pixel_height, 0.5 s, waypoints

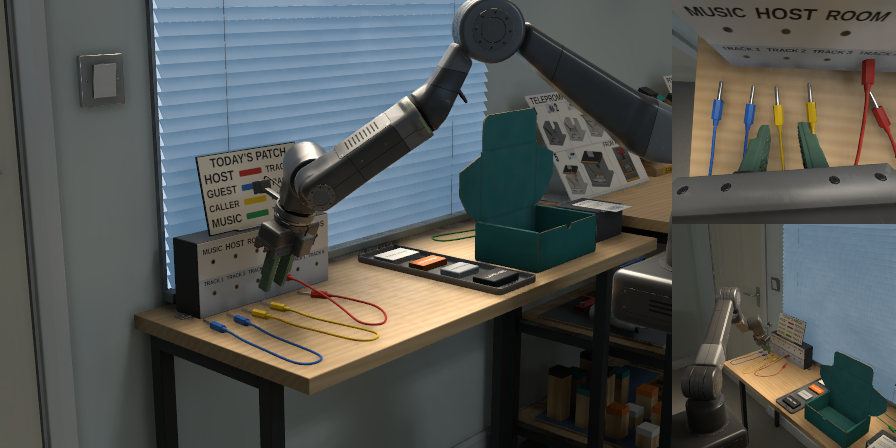R -116 480 1615, -30 93 23, 59 -1 81, 30. Base. Camera 552, 0 23 97, 100 1 0

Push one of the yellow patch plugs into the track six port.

R270282070500500500500 B500500500
